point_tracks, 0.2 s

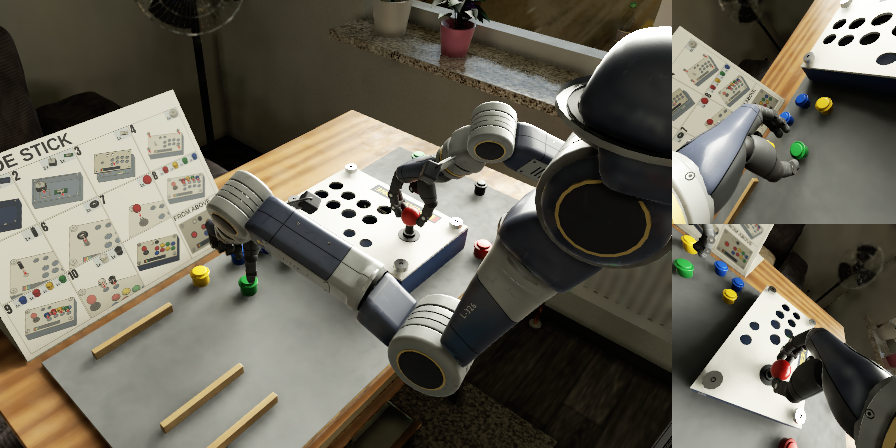R 134 -17 1000, -2 78 62, -69 -46 56, 27, tips 15 26 124, 23 68 125, 7 68 124, -10 41 63, -21 39 57. L -149 66 943, -2 78 62, 32 60 -74, 45, tips 15 -17 124, 24 -77 125, 7 -77 125, -10 -40 66, -22 -39 59. Base. Camera 715, 2 -78 -62
0: (417.8, 155.7, 0.926)
1: (420.5, 219.5, 0.987)
2: (400.6, 207.7, 1.013)
3: (0.015, 0.026, 0.124)
4: (0.023, 0.068, 0.125)
5: (0.007, 0.068, 0.124)
6: (-0.010, 0.041, 0.063)
7: (-0.021, 0.039, 0.057)
10: (240.0, 204.8, 0.869)
11: (249.9, 275.0, 0.919)
12: (242.1, 249.8, 0.967)
13: (0.015, -0.017, 0.124)
14: (0.024, -0.077, 0.125)
15: (0.007, -0.077, 0.125)
16: (-0.010, -0.040, 0.066)
17: (-0.022, -0.039, 0.059)
base: (0.000, 0.000, 0.000)

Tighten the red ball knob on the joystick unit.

0: (418.0, 155.6, 0.926)
1: (416.8, 217.9, 0.991)
2: (404.3, 209.2, 1.010)
3: (0.017, 0.046, 0.118)
4: (0.022, 0.056, 0.122)
5: (0.006, 0.057, 0.121)
6: (-0.010, 0.041, 0.060)
7: (-0.020, 0.039, 0.056)
10: (240.1, 204.8, 0.868)
11: (250.1, 275.1, 0.919)
12: (242.2, 249.9, 0.967)
17: (-0.021, -0.039, 0.059)
